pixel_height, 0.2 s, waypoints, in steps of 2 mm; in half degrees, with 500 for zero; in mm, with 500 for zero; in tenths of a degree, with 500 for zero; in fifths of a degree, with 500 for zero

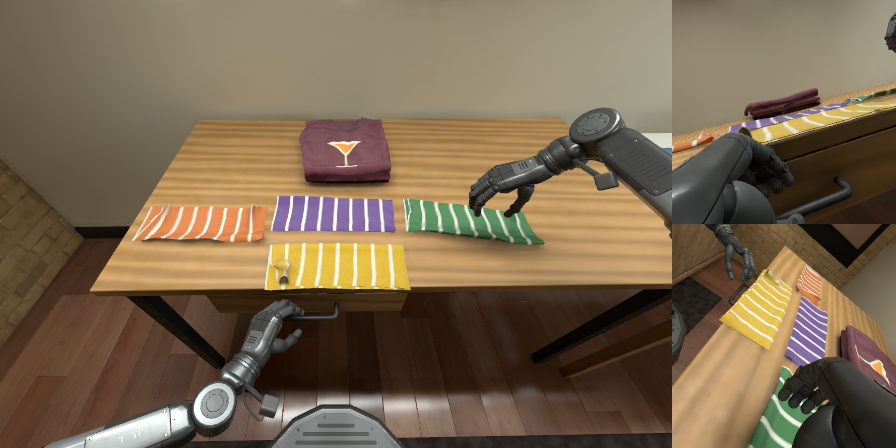R 363 455 441, 0 100 0, -99 0 12, 53, tips 15 13 124, 21 81 125, 4 81 125, -12 81 121, -28 84 109. L -90 624 248, 52 71 48, 0 56 -83, 28, tips 15 -25 124, 21 -68 126, 4 -69 126, -12 -69 121, -27 -71 110. Base. Head 0 46. Camera 1378, 0 75 66, 100 0 0

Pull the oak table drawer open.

R492211462t500500500i500500500m500500500r500500500l500499500 L299321373500500500501t500500500i500499500m500499500l500500500 B500500500
